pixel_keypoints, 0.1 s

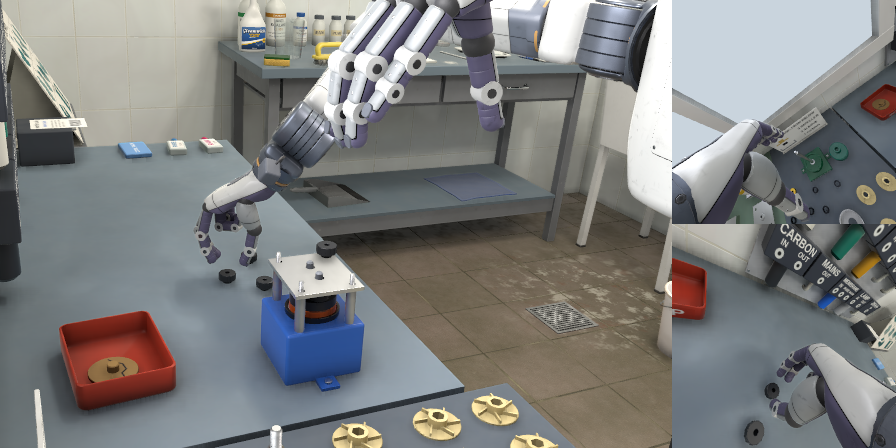R -160 46 1069, -7 92 37, -97 -15 19, 33, tips 15 23 124, 24 71 125, 6 71 125, -10 40 66, -21 40 59. L 57 -72 485, -6 92 38, 92 -10 39, 96, tips 15 12 123, 21 -106 124, 4 -106 125, -13 -107 122, -28 -104 102. Base. Camera 505, 6 -92 -38

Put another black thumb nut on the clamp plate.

R394444506409559505376551505t500500500i501501500m500500500r500500500l500500500 L603100500 B500500500
